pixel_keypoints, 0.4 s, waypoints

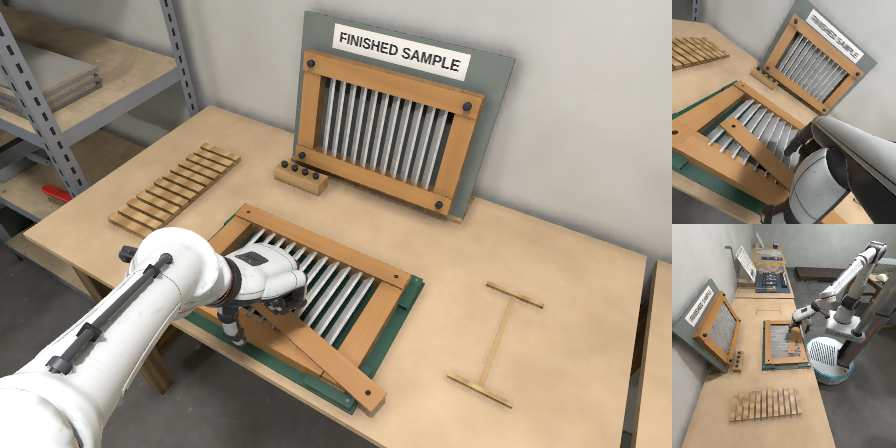R -125 149 773, 0 70 71, 56 -59 59, 62, tips 22 11 177, 21 126 178, 9 62 106, -14 57 94, -30 56 84. Base. Camera 736, 0 -70 -71

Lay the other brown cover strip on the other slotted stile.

R434564501428648512452615491t501516485i500481489m500499501r500500500l500500500 B500500500
